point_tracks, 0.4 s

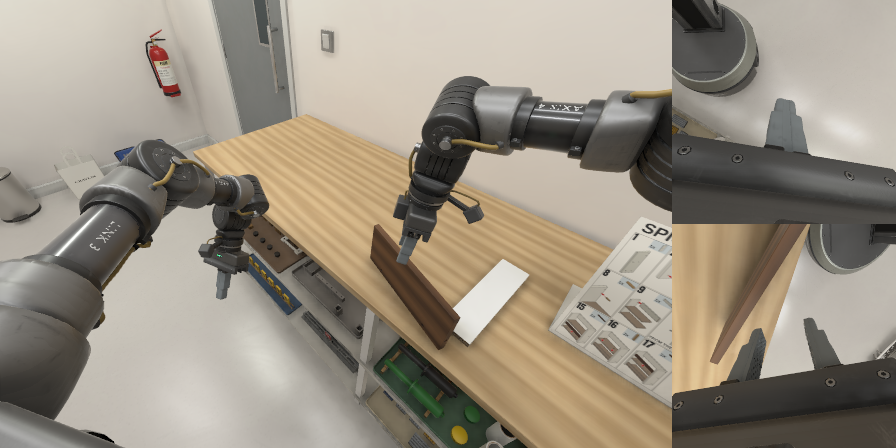R 141 52 581, -15 77 62, -27 57 -78, 45. L -297 181 733, -18 97 13, -88 -22 43, 0. Base. Head 15 42. Camera 627, 0 -74 -67
0: (423.3, 200.2, 0.507)
1: (404.4, 238.5, 0.606)
2: (401.9, 258.5, 0.556)
10: (226.9, 248.2, 0.717)
11: (218.1, 291.4, 0.737)
12: (223.5, 293.9, 0.729)
base: (0.000, 0.000, 0.000)
head: (0.256, 0.732)

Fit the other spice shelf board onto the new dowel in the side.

0: (409.9, 198.9, 0.558)
1: (406.7, 235.8, 0.654)
2: (389.0, 248.6, 0.619)
